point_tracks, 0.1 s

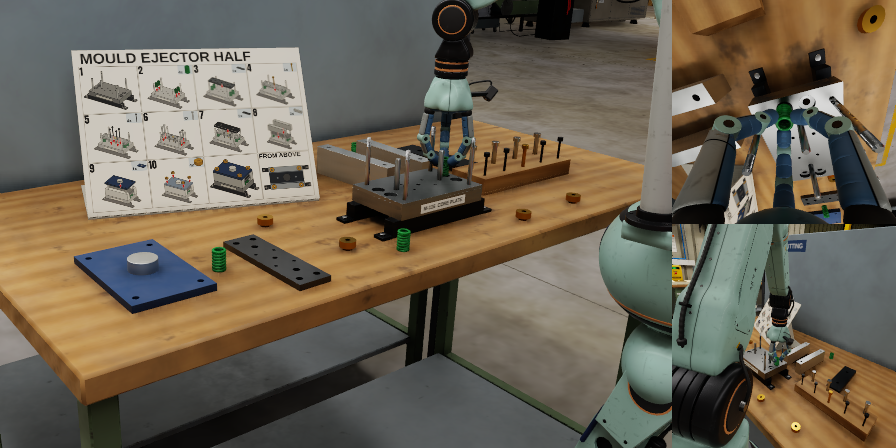R 201 -124 1454, -3 94 35, -12 34 -93, 16, tips 0 -16 146, 14 9 146, -14 8 146. Base. Camera 1380, 4 -94 -35
0: (448.3, 91.7, 1.412)
1: (442.9, 153.5, 1.471)
2: (443.1, 158.6, 1.437)
3: (0.000, -0.016, 0.146)
4: (0.014, 0.009, 0.146)
5: (-0.014, 0.008, 0.146)
base: (0.000, 0.000, 0.000)

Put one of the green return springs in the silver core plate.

0: (449.5, 91.9, 1.411)
1: (444.0, 154.8, 1.463)
2: (444.1, 157.8, 1.443)
3: (0.000, -0.006, 0.142)
4: (0.001, 0.002, 0.139)
5: (-0.001, 0.000, 0.139)
